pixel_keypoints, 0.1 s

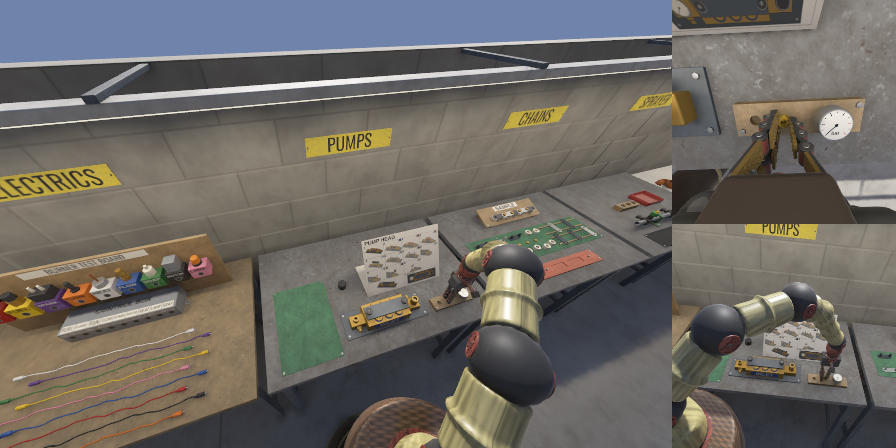R 555 357 1092, 0 72 69, 96 -20 21, 14. Base. Camera 1058, 0 -72 -69

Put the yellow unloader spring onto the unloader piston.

R621587497611608499614606496 B500500500
